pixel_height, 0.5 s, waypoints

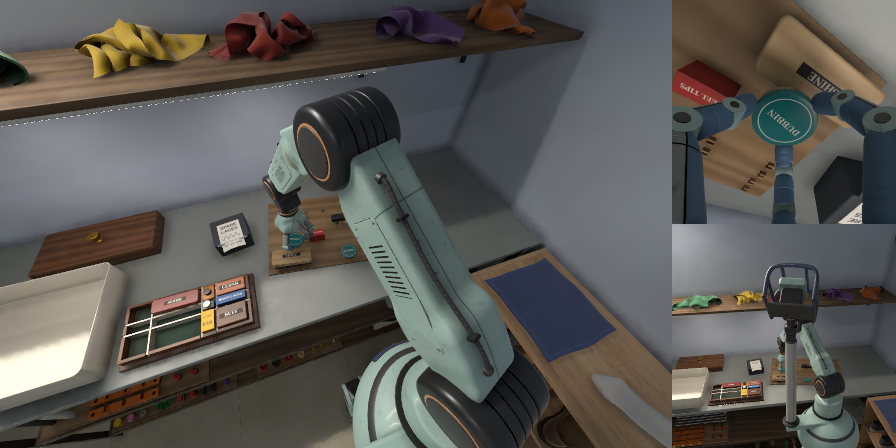R -137 677 453, 0 100 1, -97 0 -25, 51, tips 0 -33 146, 30 17 146, -28 16 146. Base. Head -19 53. Camera 765, 0 80 61, 100 0 0

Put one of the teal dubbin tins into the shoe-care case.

R248271087499509501485t500511496i485491495m514492495
